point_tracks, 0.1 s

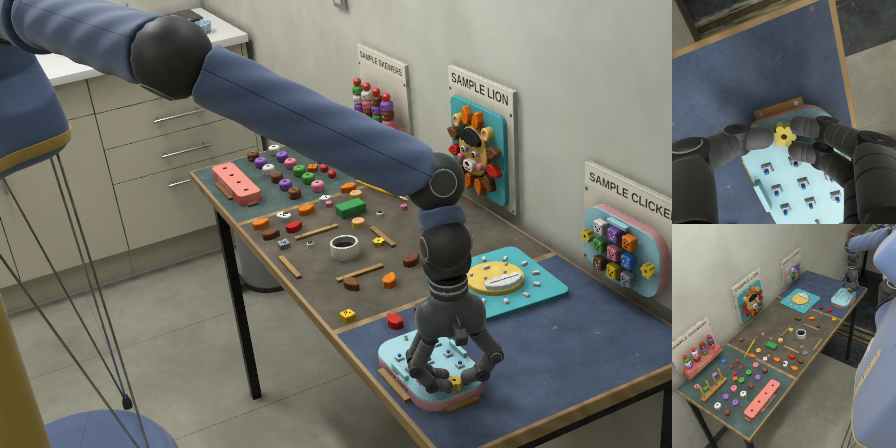R 195 262 1442, 11 89 45, -99 12 1, 15, tips 0 -22 158, 15 15 160, -15 16 160. Base. Camera 1735, -11 -89 -45
0: (449.9, 321.4, 1.388)
1: (464.0, 381.0, 1.442)
2: (443.1, 383.5, 1.442)
3: (0.000, -0.022, 0.158)
4: (0.015, 0.015, 0.160)
5: (-0.015, 0.016, 0.160)
base: (0.000, 0.000, 0.000)

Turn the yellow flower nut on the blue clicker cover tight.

0: (450.9, 321.9, 1.387)
1: (460.8, 384.0, 1.436)
2: (449.0, 381.9, 1.444)
3: (0.000, -0.014, 0.154)
4: (0.015, 0.008, 0.156)
5: (-0.015, 0.006, 0.155)
